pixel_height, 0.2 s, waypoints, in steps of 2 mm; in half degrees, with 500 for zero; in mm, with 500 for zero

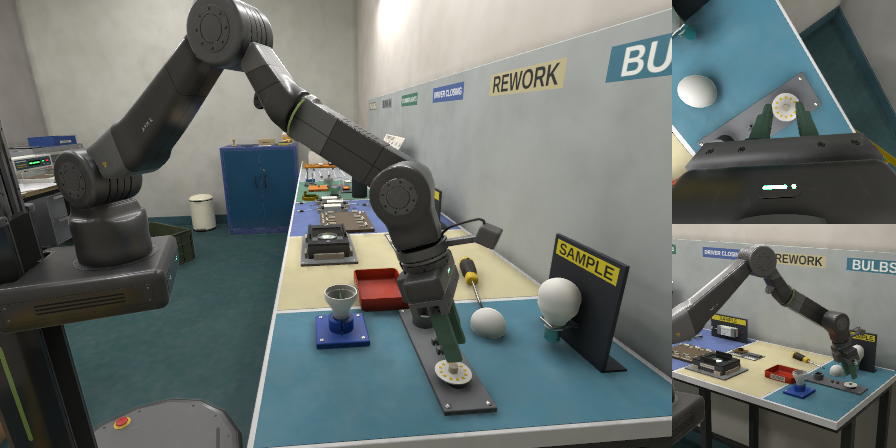R 157 305 422, 32 93 -14, -41 0 -91, 32. Camera 1169, -1 29 96, 100 2 0

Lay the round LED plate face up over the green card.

R453344431500500500500
